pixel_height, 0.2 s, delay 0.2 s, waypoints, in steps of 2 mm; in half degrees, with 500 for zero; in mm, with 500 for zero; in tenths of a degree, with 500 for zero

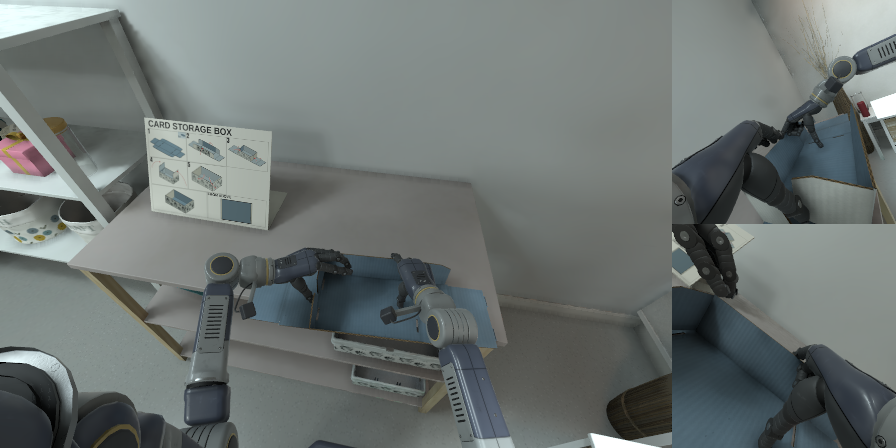R 158 625 409, -12 89 43, -7 -44 90, 78, tips 15 -16 121, 15 110 122, 6 44 74, -10 40 66, -22 39 59. L -15 573 362, 63 77 4, -73 61 -31, 96, tips 15 13 123, 21 -104 125, 4 -106 125, -13 -107 122, -28 -104 102. Base. Camera 1464, 0 72 70, 100 0 0

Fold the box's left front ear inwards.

R395283412495499500484t500500500i501482505m500502503r500500500l501501499 L348296441500517500500t500498501i500498500m500500501l501500500 B500500500
